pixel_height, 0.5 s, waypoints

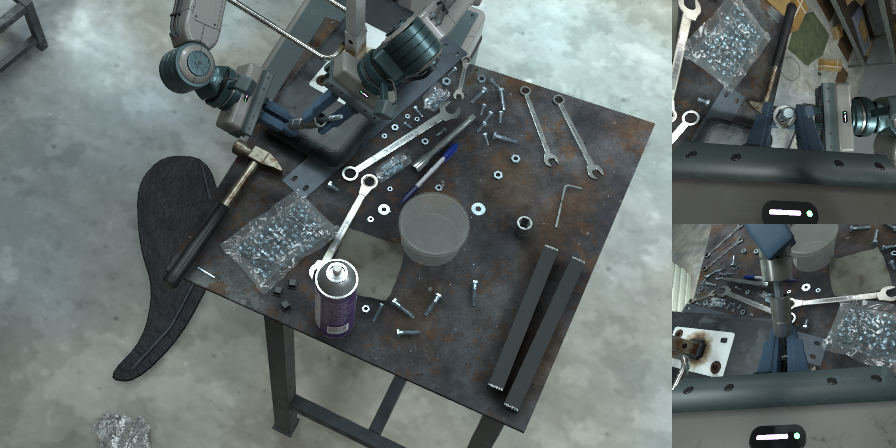R -43 1525 964, 77 62 -11, -31 23 -92, 6. L 1 1453 930, -67 72 -18, -74 -64 21, 24. Camera 1671, 2 89 46, 100 -2 0

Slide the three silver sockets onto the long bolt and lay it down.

R290125146500500500494 L311120207500500500516
